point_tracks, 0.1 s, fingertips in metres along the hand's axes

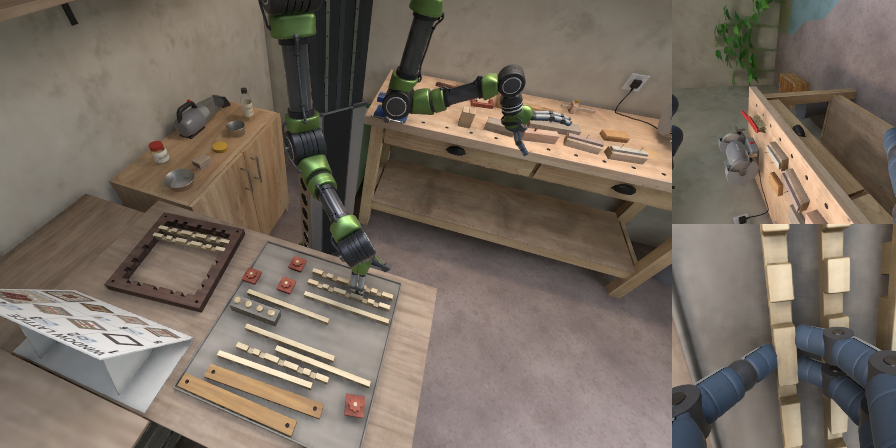R 75 187 970, 0 76 65, -33 61 -72, 7, tips 0 -11 144, 12 14 146, -12 13 147. L 690 -288 1042, 85 50 16, -43 50 75, 126, tips 0 75 145, 12 -74 147, -12 -74 147. Base. Camera 882, 4 -66 -75
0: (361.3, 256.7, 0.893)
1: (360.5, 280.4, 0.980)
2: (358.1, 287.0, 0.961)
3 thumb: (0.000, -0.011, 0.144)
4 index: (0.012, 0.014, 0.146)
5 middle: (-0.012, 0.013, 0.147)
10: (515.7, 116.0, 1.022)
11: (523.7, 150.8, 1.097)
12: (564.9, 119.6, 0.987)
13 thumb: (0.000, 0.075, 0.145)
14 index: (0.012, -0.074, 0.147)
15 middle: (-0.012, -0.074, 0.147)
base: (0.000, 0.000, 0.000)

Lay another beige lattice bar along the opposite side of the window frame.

0: (360.7, 251.6, 0.866)
1: (359.7, 277.5, 0.951)
2: (357.8, 282.4, 0.936)
3 thumb: (0.000, 0.016, 0.128)
4 index: (0.012, -0.010, 0.134)
5 middle: (-0.012, -0.012, 0.133)
